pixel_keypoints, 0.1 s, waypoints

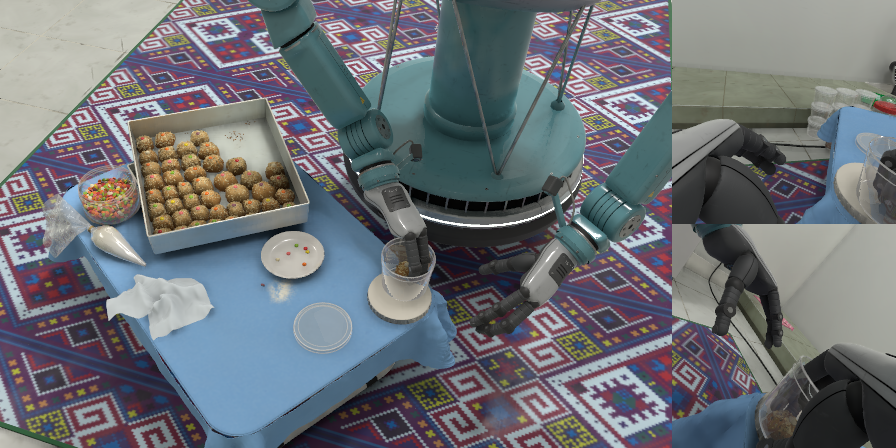R 118 70 1086, 12 87 47, 32 41 -85, 27, tips 15 26 124, 21 66 125, 4 70 126. L 223 107 1033, -75 32 58, 24 -69 68, 92, tips 15 7 124, 21 -100 125, 4 -100 125. Camera 851, 2 -70 -72

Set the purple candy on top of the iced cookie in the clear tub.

R568464499566553502580575498t500499500i500501500m500501500 L720571500649566498642647501t500500500i501501500m500500500
